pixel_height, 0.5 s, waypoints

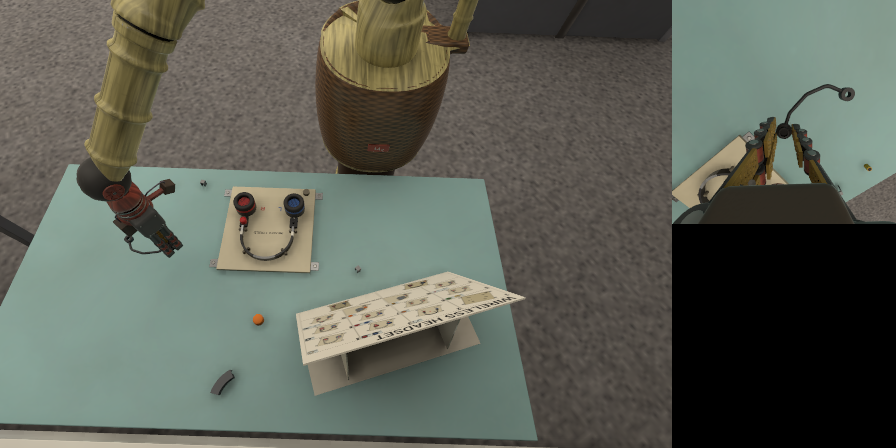R -404 796 360, -1 100 0, -78 0 63, 24. Base. Camera 887, 2 88 47, 100 -2 0

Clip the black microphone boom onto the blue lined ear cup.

R218215103501433499476 B500500500
